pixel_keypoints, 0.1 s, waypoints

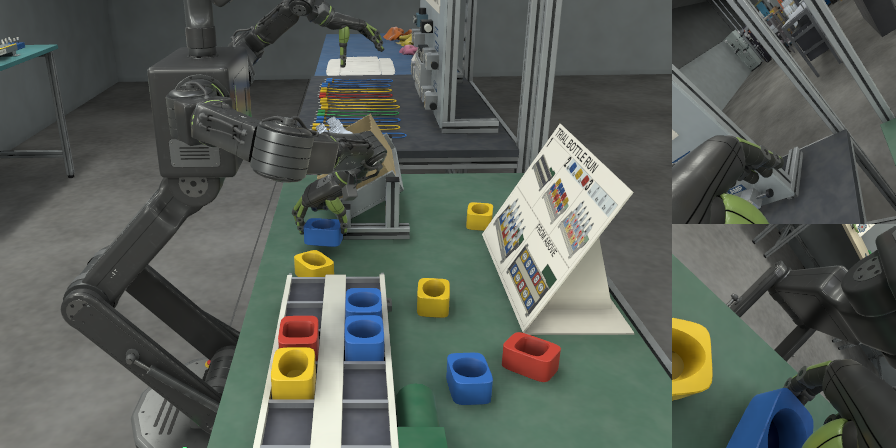R -27 8 1499, 9 76 65, -98 -5 20, 75, tips 15 3 125, 24 93 126, 6 93 125, -10 40 61, -21 40 55. L 72 -471 1913, 32 83 46, -90 42 -14, 96, tips 15 12 123, 21 -106 124, 4 -106 125, -13 -107 122, -28 -104 102. Base. Camera 654, -2 -92 -39

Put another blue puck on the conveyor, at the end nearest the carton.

R476428472502499469467492475t501524499i499487501m500488499r500500498l500500499 L511185500 B500500500
